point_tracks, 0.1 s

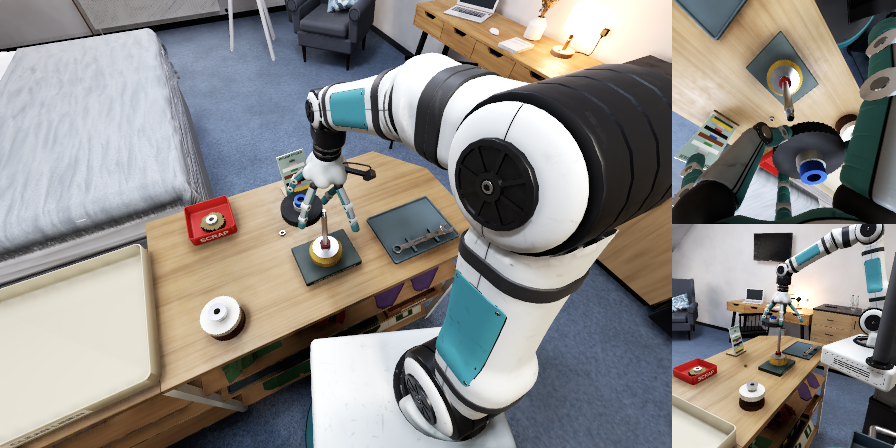R -29 -59 719, -7 61 79, -94 24 -26, 108, tips 0 3 142, 111 -36 129, 55 74 145, -55 73 146, -110 -35 130. Base. Head -5 54. Camera 821, 0 -59 -81
0: (325.4, 162.9, 0.624)
1: (347.0, 194.3, 0.736)
2: (298.9, 205.4, 0.702)
3: (0.000, 0.003, 0.142)
4: (0.111, -0.036, 0.129)
5: (0.055, 0.074, 0.145)
6: (-0.055, 0.073, 0.146)
7: (-0.110, -0.035, 0.130)
base: (0.000, 0.000, 0.000)
head: (-0.093, 0.940)

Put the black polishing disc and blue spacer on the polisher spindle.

0: (343.3, 157.0, 0.628)
1: (359.4, 188.8, 0.739)
2: (318.8, 200.5, 0.706)
3: (0.000, 0.010, 0.137)
4: (0.112, -0.036, 0.129)
5: (0.046, 0.065, 0.149)
6: (-0.046, 0.065, 0.149)
7: (-0.111, -0.036, 0.129)
head: (-0.091, 0.940)
